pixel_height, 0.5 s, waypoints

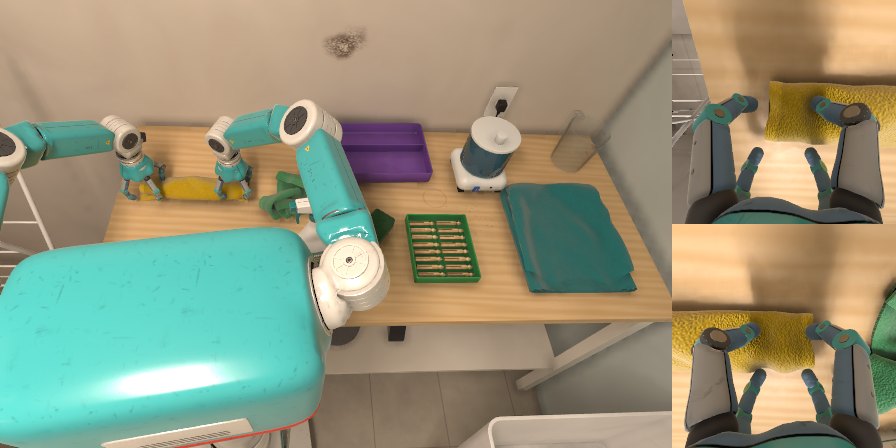R -214 957 754, -1 100 7, 73 5 -68, 68, tips 0 -42 123, 39 0 123, 0 39 123, -40 0 123. L -453 959 743, 0 100 7, 68 -5 73, 77, tips 0 45 123, 45 0 123, 0 -45 123, -45 0 123. Base. Camera 992, 6 83 56, 100 -7 0

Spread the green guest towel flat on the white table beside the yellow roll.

R237185040500500500508t500497500i506500500m500506500r495500500 L143184038500500500499t500500500i500500500m500500500r500500500 B499500500
